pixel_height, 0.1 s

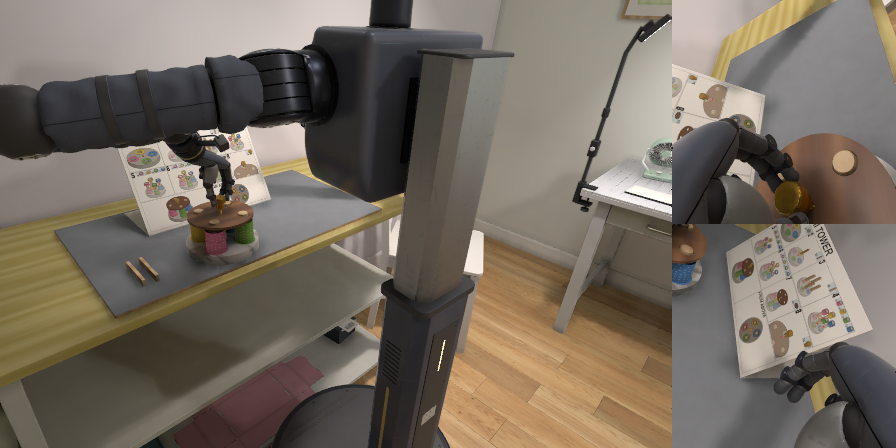R -40 302 1248, 0 100 0, -99 0 -15, 54, tips 15 12 125, 24 81 125, 7 82 126, -10 40 66, -22 40 59. L -266 405 915, 0 100 0, -36 0 -93, 23, tips 15 -28 124, 24 -66 125, 6 -65 125, -10 -43 58, -22 -41 52. Base. Camera 550, 2 45 89, 100 -4 0

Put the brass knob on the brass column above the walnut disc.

R318126248500500500501t500500500i500500500m500499500r500500500l500500500 L217197145500500500486t501493499i499504499m500503499r500501501l500500500 B500500500
